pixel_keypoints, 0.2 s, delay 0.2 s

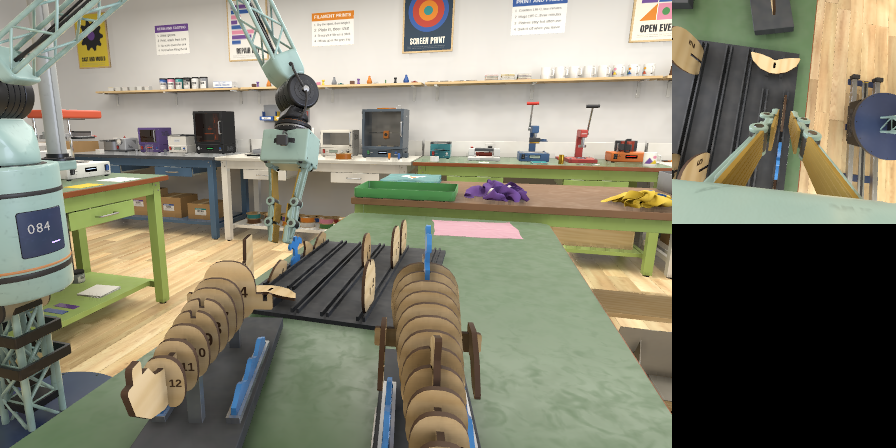R -128 21 1054, -10 99 -14, -95 -5 30, 22. Camera 363, 0 -98 -22

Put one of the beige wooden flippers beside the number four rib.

R448453497452528499435527499
